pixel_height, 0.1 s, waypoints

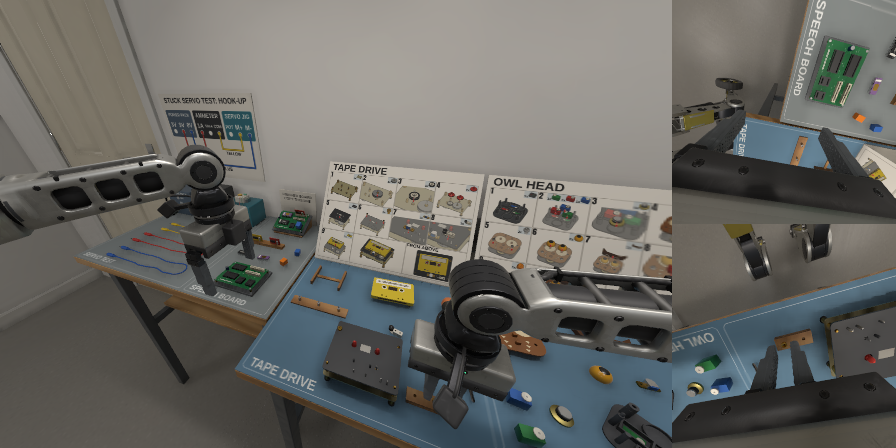R 157 393 172, 0 100 0, -93 0 36, 19. L -212 303 352, 0 100 0, 33 0 94, 102. Base. Camera 434, 0 49 87, 100 0 0

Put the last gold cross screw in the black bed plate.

R437395033500500500500 L230269131499501500500 B499500500
